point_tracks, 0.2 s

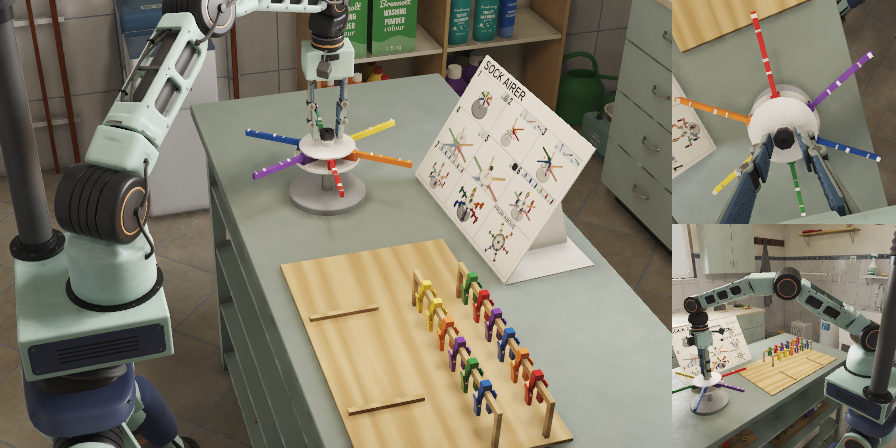R -18 -196 2039, -1 83 56, -98 10 -16, 38. Base. Camera 1980, 0 -83 -55
0: (326.4, 72.8, 1.972)
1: (339.9, 125.5, 2.044)
2: (312.1, 127.8, 2.034)
base: (0.000, 0.000, 0.000)

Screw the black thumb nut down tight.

0: (327.7, 73.5, 1.973)
1: (338.8, 124.0, 2.052)
2: (315.3, 131.1, 2.025)
